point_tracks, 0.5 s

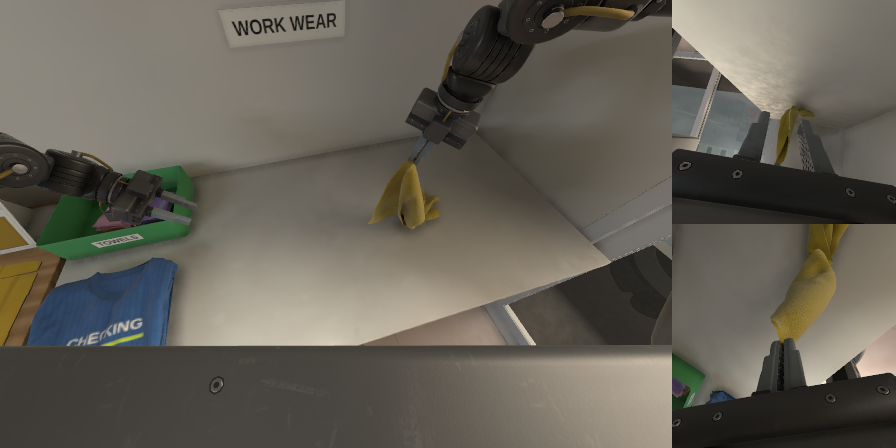R 173 -145 483, -17 44 88, 87 49 -7, 3. L -361 -27 545, 79 34 51, 0 -83 56, 34. Base. Head 0 56. Camera 668, 0 -56 -83
0: (449.8, 105.8, 0.378)
1: (410.2, 153.2, 0.484)
2: (419.8, 158.3, 0.483)
10: (124.4, 191.4, 0.484)
11: (190.9, 203.1, 0.561)
12: (182.7, 221.0, 0.530)
base: (0.000, 0.000, 0.000)
head: (-0.001, 0.977)

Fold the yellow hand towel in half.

0: (468.2, 60.4, 0.308)
1: (411.4, 122.1, 0.415)
2: (422.0, 131.0, 0.414)
10: (124.6, 191.3, 0.484)
11: (191.1, 203.0, 0.561)
12: (182.9, 220.9, 0.530)
